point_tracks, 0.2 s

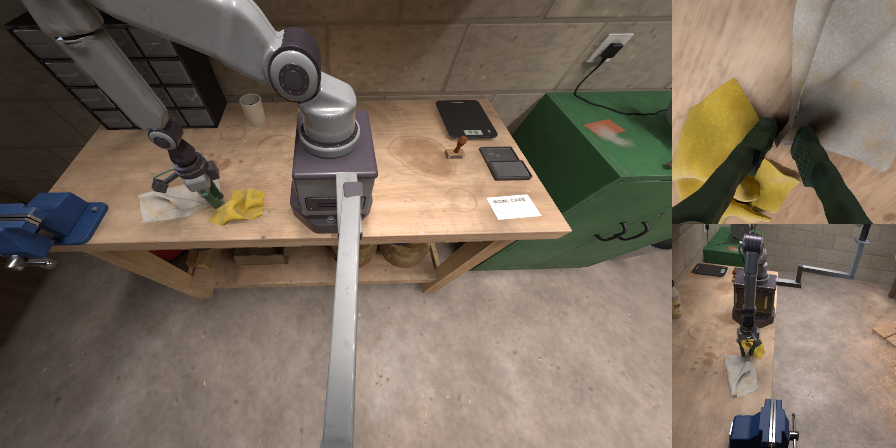R -336 -70 634, 1 51 86, -34 -81 48, 16. Camera 1410, 0 -51 -86
0: (192.6, 168.0, 0.531)
1: (216.7, 203.3, 0.625)
2: (215.7, 193.7, 0.643)

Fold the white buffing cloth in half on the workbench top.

0: (187.6, 162.0, 0.513)
1: (213.1, 199.3, 0.608)
2: (212.1, 189.5, 0.625)
